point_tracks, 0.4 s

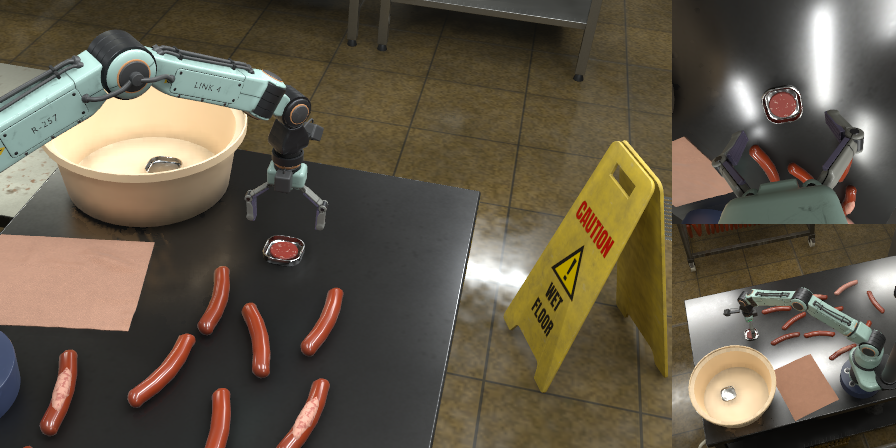R -76 -1 1392, -6 80 60, 99 14 -9, 92. Camera 906, 5 -80 -60
0: (286.7, 154.9, 1.321)
1: (248.5, 216.9, 1.398)
2: (321.1, 227.3, 1.387)

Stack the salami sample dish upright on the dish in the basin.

0: (284.2, 180.2, 1.350)
1: (247.8, 237.9, 1.430)
2: (317.9, 251.0, 1.414)
